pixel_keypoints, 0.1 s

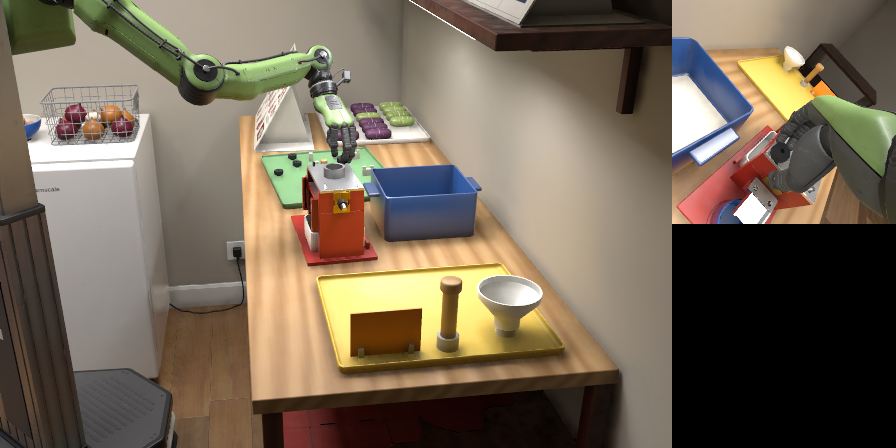R 9 -163 1771, -3 93 38, 45 35 -82, 37, tips 15 21 124, 24 74 126, 7 73 126, -10 40 66. Base. Camera 763, -1 -91 -40

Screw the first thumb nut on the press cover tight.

R501320500493391497504400500t500500500i499499500m500495498r500500500 B500500500
